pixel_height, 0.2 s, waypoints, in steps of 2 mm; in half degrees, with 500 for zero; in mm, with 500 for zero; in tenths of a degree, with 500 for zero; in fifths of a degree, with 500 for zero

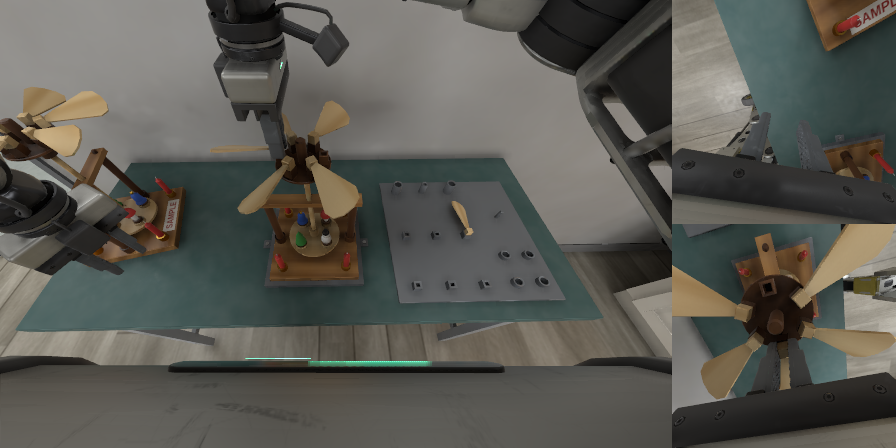R -88 219 284, -2 100 -1, 1 -1 -100, 12. L -359 351 161, 0 100 0, 46 0 89, 34. Base. Head 0 57. Camera 1333, 0 84 55, 100 0 0

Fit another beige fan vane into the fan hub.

R277147555500500500488 L124256491 B500500500
